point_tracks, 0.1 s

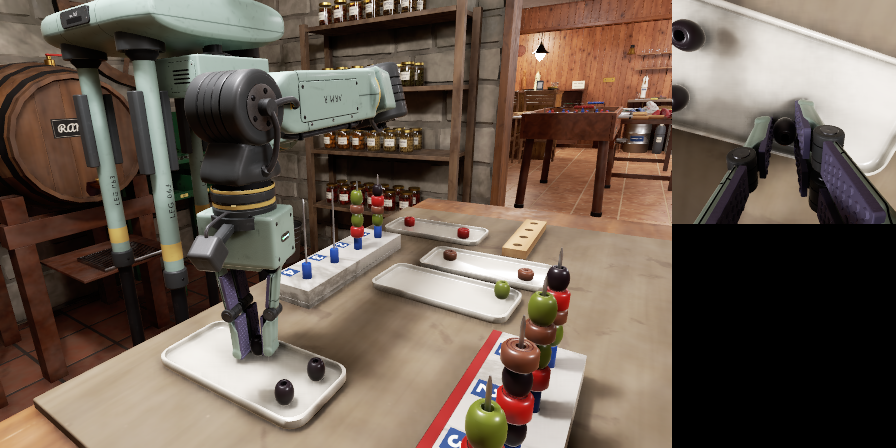R -87 125 466, 3 96 29, -96 -6 29, 16. Base. Camera 291, -3 -96 -29
0: (246.7, 233.2, 0.431)
1: (271.5, 337.4, 0.461)
2: (242.5, 333.1, 0.471)
base: (0.000, 0.000, 0.000)

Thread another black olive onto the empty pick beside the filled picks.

0: (246.4, 230.0, 0.430)
1: (270.3, 334.5, 0.460)
2: (243.1, 330.5, 0.470)
